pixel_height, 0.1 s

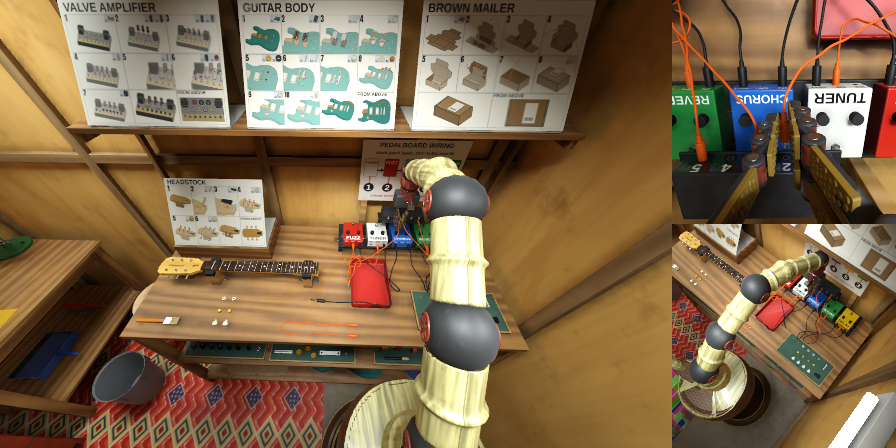R 277 728 716, 0 100 -1, -100 0 0, 9. Base. Camera 901, 0 71 70, 100 0 0

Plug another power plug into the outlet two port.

R397224168500501500491 B500500500
